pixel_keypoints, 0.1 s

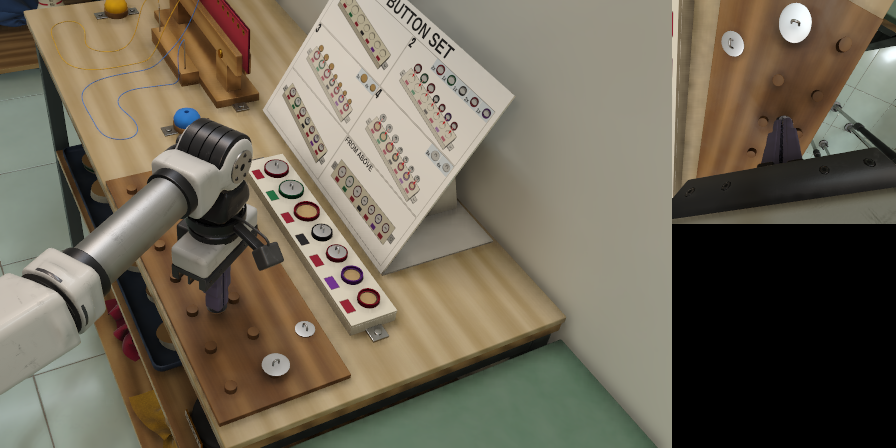R -149 92 978, -9 74 67, -46 57 -68, 1. Camera 774, 10 -74 -67

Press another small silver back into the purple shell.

R399479493402580492394592495
